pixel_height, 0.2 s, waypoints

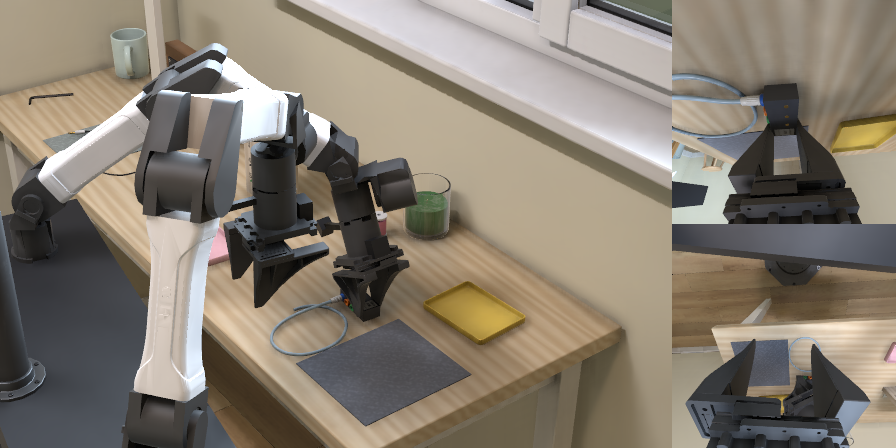R -128 836 1252, -1 100 -2, -45 1 90, 75. L 37 990 1420, 24 90 -37, 85 -1 53, 29. Camera 1008, -1 51 86, 100 1 0

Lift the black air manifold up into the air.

L366307014500501500490
